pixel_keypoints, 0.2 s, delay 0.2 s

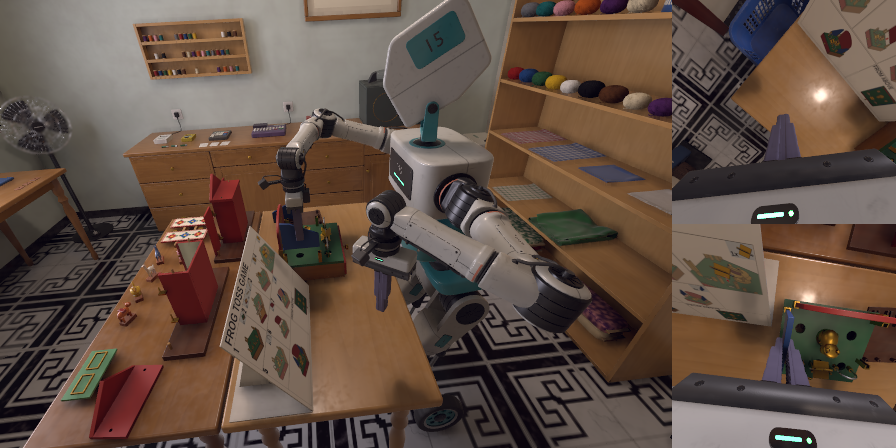R -116 36 1026, 5 85 53, -10 -53 84, 7. L 109 190 753, 5 85 53, -85 -25 47, 0. Base. Camera 759, -5 -85 -53

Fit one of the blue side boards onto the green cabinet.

R460472508463523512463519504 L546559500 B500500500
